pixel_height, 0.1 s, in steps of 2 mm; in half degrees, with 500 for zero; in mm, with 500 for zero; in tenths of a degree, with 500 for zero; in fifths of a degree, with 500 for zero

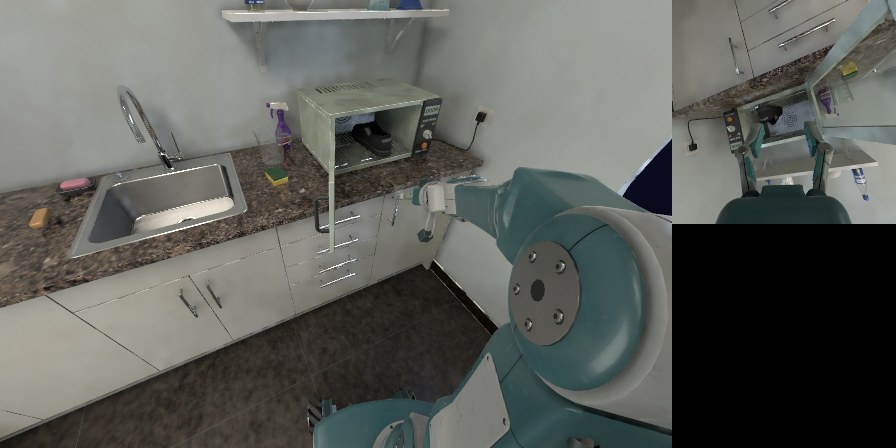R 193 392 527, -26 58 77, -96 -22 -16, 44. Base. Head -6 43. Camera 1488, 0 68 73, 100 0 0

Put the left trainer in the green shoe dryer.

R407196547500500500500 B486498494
